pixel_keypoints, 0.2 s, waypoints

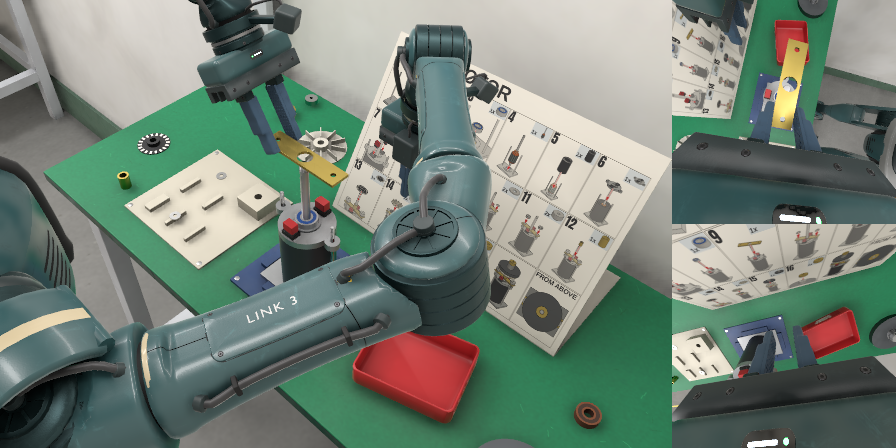R 109 -40 873, -1 69 72, 71 51 -49, 26. L -69 -108 829, 37 85 38, -68 52 -51, 27. Base. Camera 1587, 0 -69 -73

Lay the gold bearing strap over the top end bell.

R591343500 L403244511438383520450371504 B500500500
